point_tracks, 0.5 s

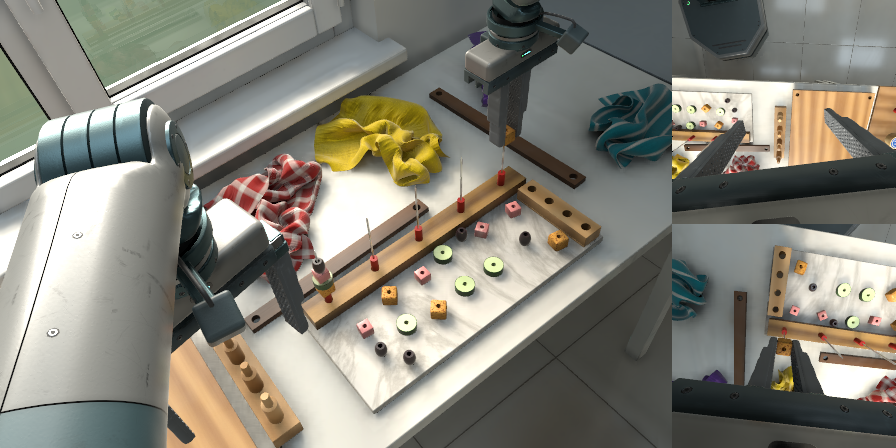R 258 -140 903, 15 64 76, -81 52 -27, 23. L -87 133 539, 15 64 76, -69 61 -38, 128. Camera 780, -15 -64 -76
0: (509.8, 65.0, 0.812)
1: (514.6, 124.3, 0.909)
2: (494.1, 137.6, 0.897)
10: (195.2, 297.6, 0.448)
11: (174.2, 429.7, 0.511)
12: (297.2, 314.3, 0.567)

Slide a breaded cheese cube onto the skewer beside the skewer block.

0: (506.2, 105.0, 0.865)
1: (510.4, 157.5, 0.961)
2: (492.2, 169.6, 0.950)
10: (195.3, 297.4, 0.448)
11: (174.4, 429.5, 0.511)
12: (297.2, 314.0, 0.567)
